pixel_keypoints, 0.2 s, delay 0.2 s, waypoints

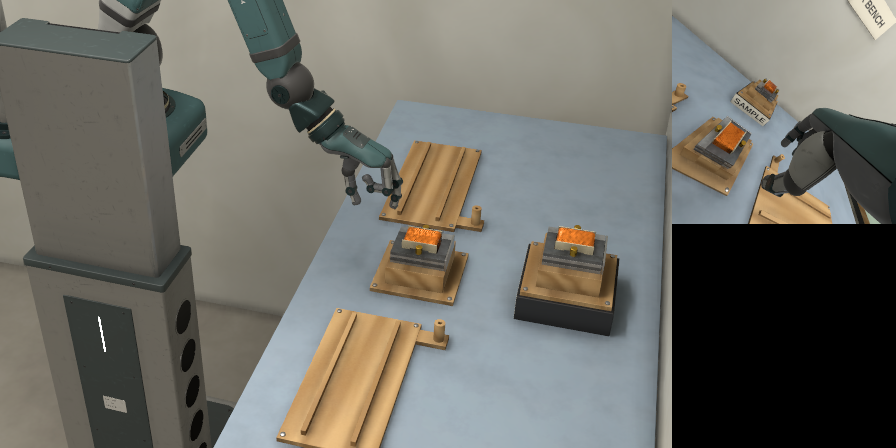R 64 -41 1620, 14 85 51, 90 10 -41, 33, tips 15 14 125, 15 80 126, 6 43 74. Base. Camera 1082, 0 -82 -57

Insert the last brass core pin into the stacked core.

done
